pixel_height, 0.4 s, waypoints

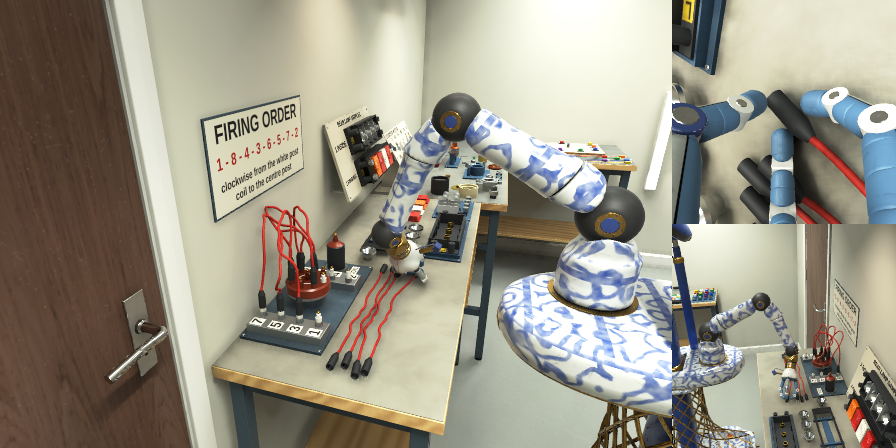R 219 602 1129, 43 71 56, -43 71 -56, 28, tips 0 -23 147, 20 11 146, -18 9 146. Base. Camera 623, -1 37 93, 100 3 0

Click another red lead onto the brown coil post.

R416270019500500500501i500500500m499503501 B500500500
